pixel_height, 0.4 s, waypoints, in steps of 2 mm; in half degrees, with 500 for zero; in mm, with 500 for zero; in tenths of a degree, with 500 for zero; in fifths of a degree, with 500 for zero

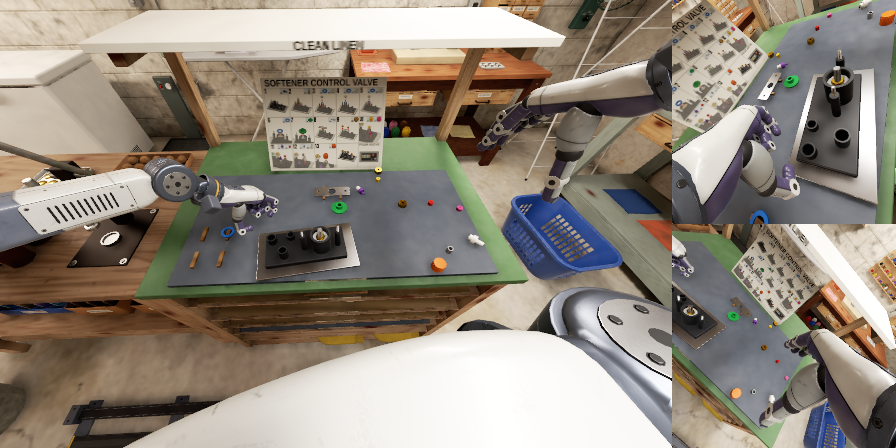R 256 203 260, 0 100 0, -31 0 95, 96, tips 15 -12 123, 21 106 124, 4 106 125, -13 107 122, -28 104 102. L -193 465 355, 14 98 -13, -68 0 -74, 29, tips 16 -16 107, 16 -77 108, 6 -43 74, -10 -40 66, -21 -39 60. Base. Head -18 53. Camera 1398, 0 79 61, 100 0 0

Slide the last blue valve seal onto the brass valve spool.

R515164598 L226229434515509515500t500501500i500500500m500500500r500500500l500500500 B500500500
